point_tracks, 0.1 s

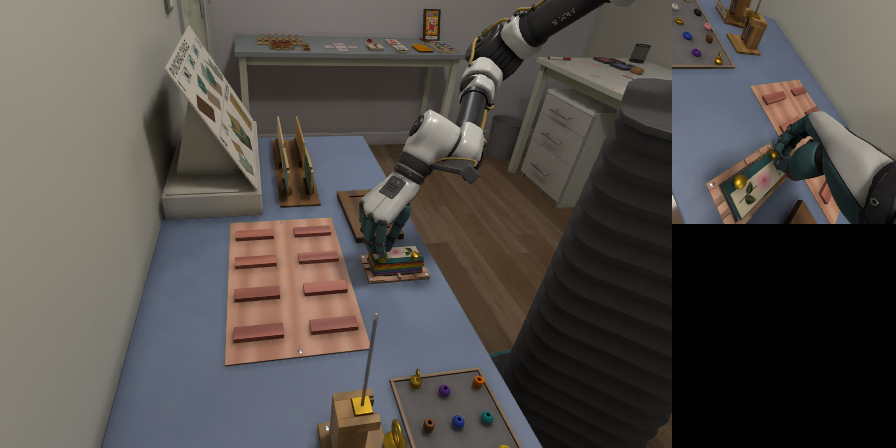R 91 44 792, -6 81 58, -76 34 -56, 5, tips 15 37 125, 24 57 125, 6 57 125, -10 40 66, -21 39 59. Base. Camera 1310, 5 -82 -57
0: (391.7, 192.0, 0.723)
1: (387.8, 244.1, 0.799)
2: (378.6, 249.0, 0.785)
3: (0.015, 0.037, 0.125)
4: (0.024, 0.057, 0.125)
5: (0.006, 0.057, 0.125)
6: (-0.010, 0.040, 0.066)
7: (-0.021, 0.039, 0.059)
base: (0.000, 0.000, 0.000)

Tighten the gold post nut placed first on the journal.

0: (391.0, 191.7, 0.723)
1: (385.5, 243.5, 0.800)
2: (379.7, 250.2, 0.782)
3: (0.015, 0.037, 0.124)
5: (0.006, 0.056, 0.125)
6: (-0.010, 0.040, 0.067)
